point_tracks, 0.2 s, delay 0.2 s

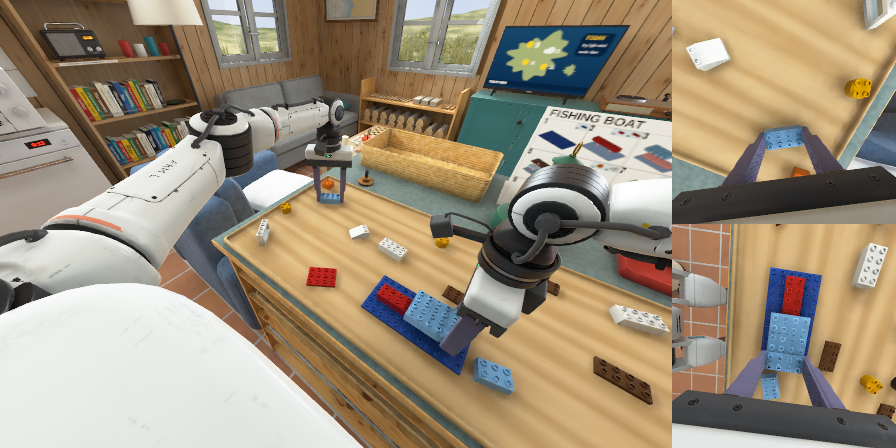R 205 176 378, 0 75 66, 63 -51 59, 63. L -18 -86 727, 0 76 66, -100 -6 7, 63. Base. Camera 431, 0 -76 -65
0: (488.2, 287.0, 0.300)
1: (448.1, 347.6, 0.354)
2: (463.4, 309.2, 0.403)
10: (328.8, 161.9, 0.648)
11: (316.7, 195.8, 0.729)
12: (342.2, 197.1, 0.724)
base: (0.000, 0.000, 0.000)

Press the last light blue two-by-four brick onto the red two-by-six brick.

0: (482.6, 293.0, 0.309)
1: (446.0, 347.3, 0.368)
2: (458.6, 316.2, 0.408)
10: (328.7, 161.8, 0.648)
11: (319.0, 195.8, 0.729)
12: (339.8, 196.9, 0.725)
